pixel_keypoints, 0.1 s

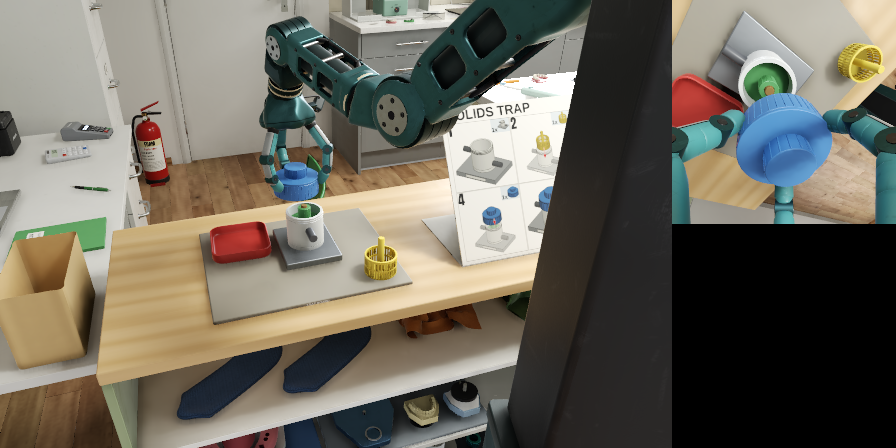R -74 -84 962, 11 95 31, 40 24 -88, 76, tips 0 -47 152, 40 23 152, -39 23 152. Camera 1442, -2 -87 -50

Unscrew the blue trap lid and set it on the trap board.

R437361468440455464451470473t500522495i473482491m526484492
